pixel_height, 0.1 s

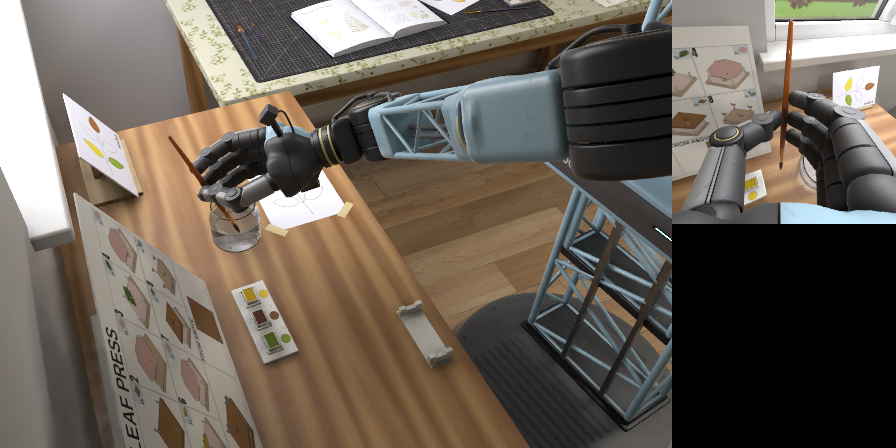R -183 707 779, -93 37 -5, -5 0 100, 4, tips 0 -14 176, 30 14 178, 0 13 177, -30 13 177. Camera 910, 1 71 70, 100 -1 0

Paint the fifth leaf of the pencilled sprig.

R212218179500495495496t500509496i500494498m500493497r500494497
